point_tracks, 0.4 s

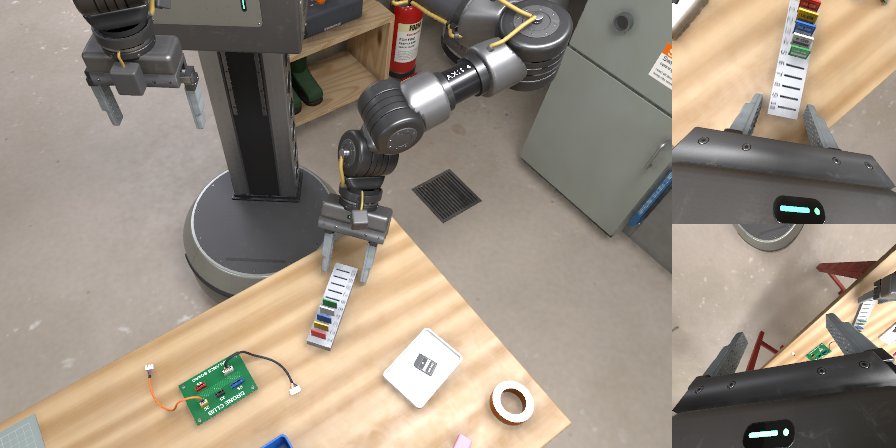R -254 -153 732, 0 57 82, 100 4 -3, 110. L 16 76 883, -16 89 43, -95 -25 18, 58. Camera 790, 0 -57 -82
0: (128.9, 43.6, 0.633)
1: (111.3, 114.0, 0.734)
2: (201.8, 117.5, 0.731)
10: (356.9, 203.9, 0.831)
11: (323.0, 261.2, 0.889)
12: (366.6, 273.5, 0.876)

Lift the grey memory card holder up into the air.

0: (128.6, 43.1, 0.633)
1: (111.1, 113.6, 0.734)
2: (201.6, 117.1, 0.730)
10: (356.8, 205.4, 0.834)
11: (322.9, 262.5, 0.892)
12: (366.4, 274.7, 0.879)
